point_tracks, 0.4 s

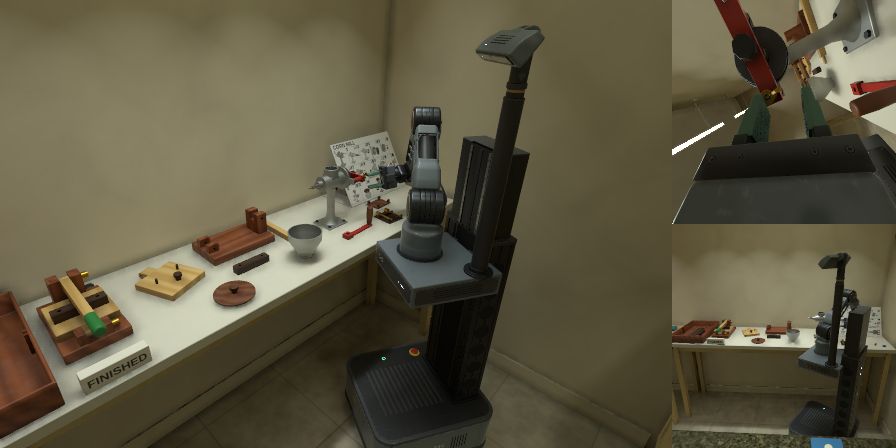R 145 -182 1653, -96 23 -17, 18 95 26, 41. Base. Camera 745, 2 -90 -44
0: (396.4, 173.7, 1.673)
1: (368.5, 172.6, 1.645)
2: (370.8, 186.7, 1.661)
base: (0.000, 0.000, 0.000)

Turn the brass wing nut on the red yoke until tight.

0: (390.1, 171.7, 1.693)
1: (362.5, 170.3, 1.664)
2: (364.8, 184.6, 1.680)
